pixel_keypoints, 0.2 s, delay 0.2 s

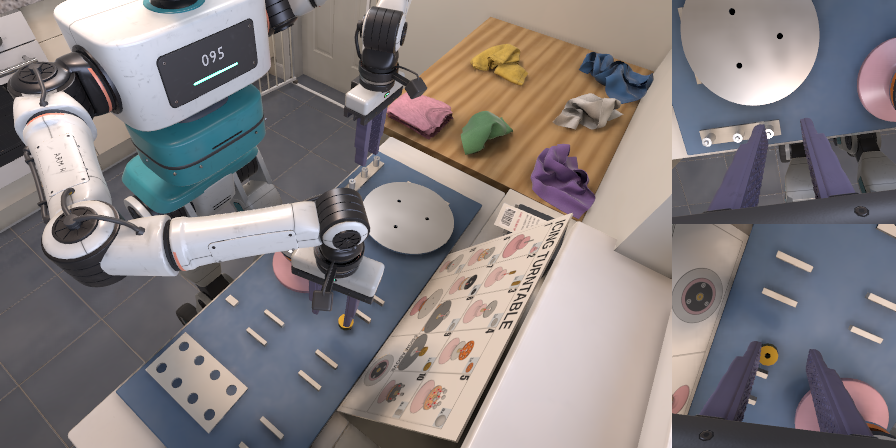R -5 154 696, -5 62 78, -92 -33 21, 48. L 66 -149 839, -4 63 78, -60 60 -52, 36. Base. Camera 746, 4 -62 -78

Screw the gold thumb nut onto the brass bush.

R515574559528635552494615551 L560289559545371555558352553
